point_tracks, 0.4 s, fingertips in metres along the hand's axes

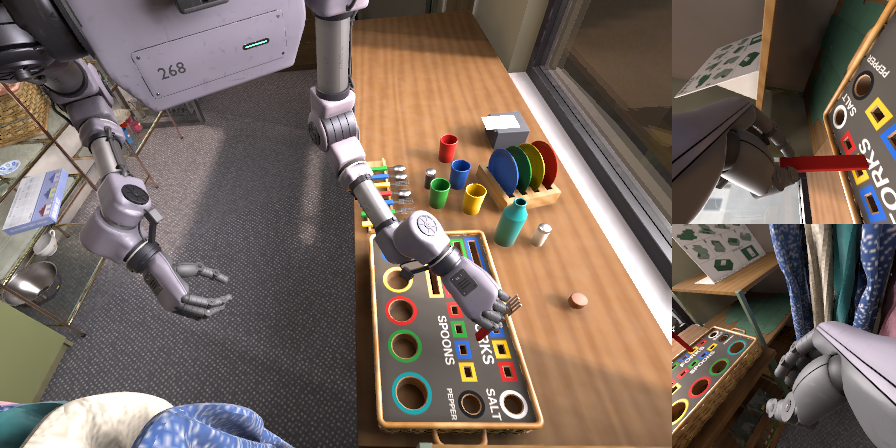R -222 128 676, 74 20 65, 25 81 -53, 26, tips 15 26 125, 22 67 125, 5 67 125, -13 68 122, -33 68 109. L 310 179 673, 77 46 44, -12 -57 81, 2, tips 15 -35 124, 22 -60 125, 5 -45 63, -12 -43 55, -28 -40 51. Base. Camera 851, -9 -64 -77
0: (155.3, 283.2, 0.599)
1: (220.4, 277.8, 0.689)
2: (222.1, 299.3, 0.664)
3 thumb: (0.015, 0.026, 0.125)
4 index: (0.022, 0.067, 0.125)
5 middle: (0.005, 0.067, 0.125)
6 ring: (-0.013, 0.068, 0.122)
7 little: (-0.033, 0.068, 0.109)
10: (456.9, 292.0, 0.620)
11: (492.0, 310.7, 0.682)
12: (497.7, 319.7, 0.664)
13 thumb: (0.015, -0.035, 0.124)
14 index: (0.022, -0.060, 0.125)
15 middle: (0.005, -0.045, 0.063)
16 ring: (-0.012, -0.043, 0.055)
17 little: (-0.028, -0.040, 0.051)
base: (0.000, 0.000, 0.000)

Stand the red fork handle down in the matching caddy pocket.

0: (155.3, 283.3, 0.599)
1: (220.3, 277.9, 0.688)
2: (222.1, 299.3, 0.664)
3 thumb: (0.015, 0.026, 0.124)
4 index: (0.022, 0.067, 0.126)
7 little: (-0.032, 0.068, 0.109)
10: (467.5, 322.3, 0.601)
11: (513.2, 336.2, 0.648)
12: (518.6, 345.4, 0.631)
13 thumb: (0.020, -0.059, 0.114)
14 index: (0.020, -0.036, 0.114)
17 little: (-0.027, -0.040, 0.051)
